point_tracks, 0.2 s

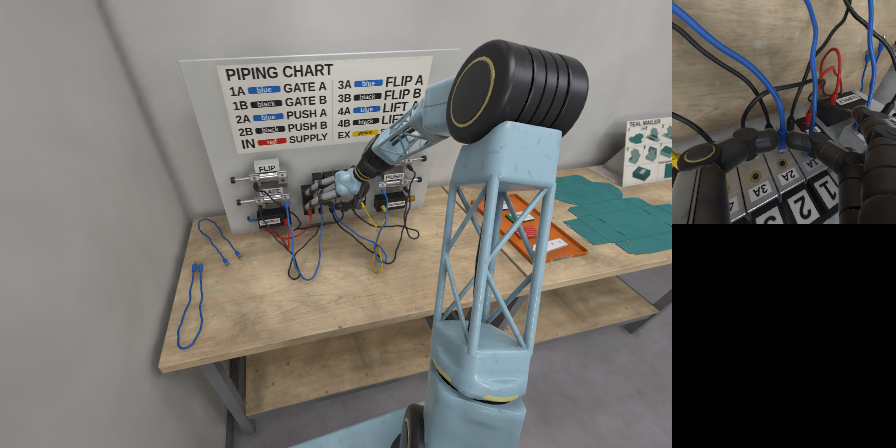R -12 -63 1005, -50 49 71, -87 -24 -44, 6, tips 0 -18 159, 30 91 177, 0 12 161, -30 91 177. Base. Head -16 40. Camera 750, 0 -77 -64
0: (349.8, 185.1, 0.919)
1: (334.8, 206.1, 1.010)
2: (328.3, 204.2, 0.999)
3: (0.000, -0.018, 0.159)
4: (0.030, 0.091, 0.177)
5: (0.000, 0.012, 0.161)
6: (-0.030, 0.091, 0.177)
base: (0.000, 0.000, 0.000)
head: (-0.281, 0.698)

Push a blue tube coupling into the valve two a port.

0: (349.8, 184.3, 0.919)
1: (334.0, 205.1, 1.010)
2: (329.1, 203.6, 1.001)
3: (0.000, -0.009, 0.153)
4: (0.030, 0.093, 0.177)
5: (0.000, -0.003, 0.152)
6: (-0.030, 0.093, 0.177)
